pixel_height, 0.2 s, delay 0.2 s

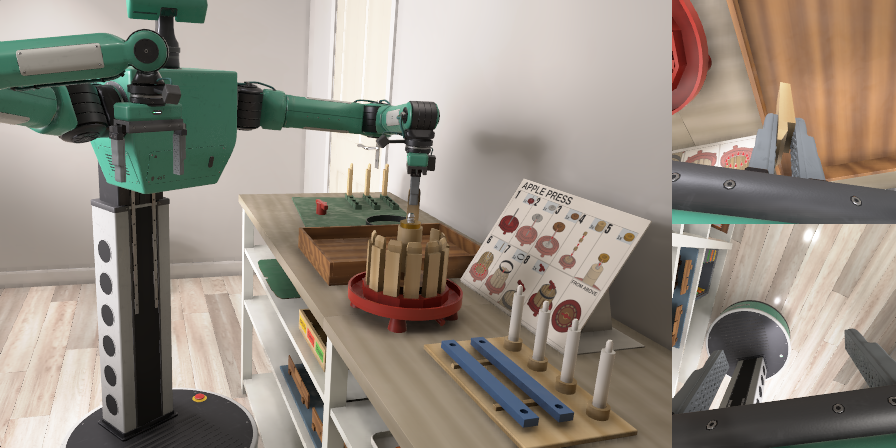R -323 209 1101, 0 100 0, -64 0 -77, 110. L 211 330 1528, 0 100 1, 8 -1 100, 13. Base. Camera 530, 1 26 97, 100 -5 0

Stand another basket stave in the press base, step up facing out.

R150170321500500500500 L418208203500532500487 B500500500
